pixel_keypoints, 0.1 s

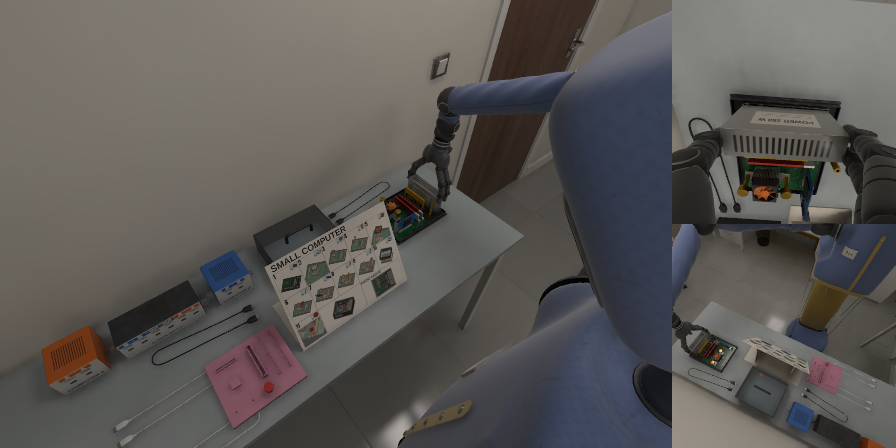R 352 -149 1428, -12 74 66, 60 58 -55, 144, tips 0 -83 178, 15 84 179, -15 83 179. Base. Camera 1065, -3 -67 -74

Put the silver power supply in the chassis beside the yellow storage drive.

R598404501574428498603458504t500537505i500468505m500468505 B500500500
